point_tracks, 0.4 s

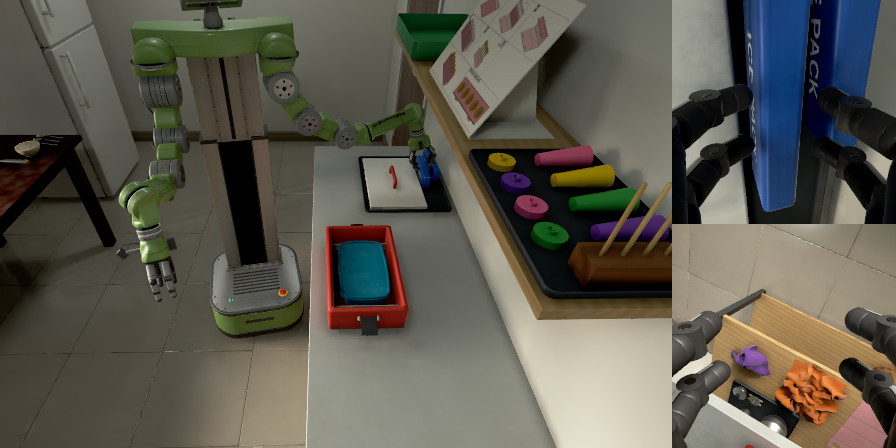R -466 174 1098, 13 94 33, -35 -27 90, 76, tips 18 -46 147, 18 46 146, -18 46 146, -18 -46 146. L 392 -271 1795, 29 73 62, 96 -24 -17, 39, tips 18 28 147, 18 -27 147, -18 -28 147, -18 28 147. Base. Camera 1796, 1 -77 -64
0: (153.5, 246.4, 1.059)
1: (164.9, 293.9, 1.055)
2: (166.0, 279.5, 1.141)
3: (0.018, -0.046, 0.147)
4: (0.018, 0.046, 0.146)
5: (-0.018, 0.046, 0.146)
6: (-0.018, -0.046, 0.146)
10: (417.9, 139.9, 1.720)
11: (428.9, 161.0, 1.790)
12: (415.8, 164.5, 1.800)
13: (0.018, 0.028, 0.147)
14: (0.018, -0.027, 0.147)
15: (-0.018, -0.028, 0.147)
16: (-0.018, 0.028, 0.147)
base: (0.000, 0.000, 0.000)

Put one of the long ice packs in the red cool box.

0: (153.6, 246.2, 1.059)
1: (165.0, 293.8, 1.055)
2: (166.1, 279.3, 1.142)
3: (0.018, -0.046, 0.146)
4: (0.018, 0.047, 0.147)
5: (-0.018, 0.047, 0.147)
6: (-0.018, -0.047, 0.147)
10: (417.2, 144.1, 1.733)
11: (428.2, 164.9, 1.802)
12: (415.1, 168.4, 1.812)
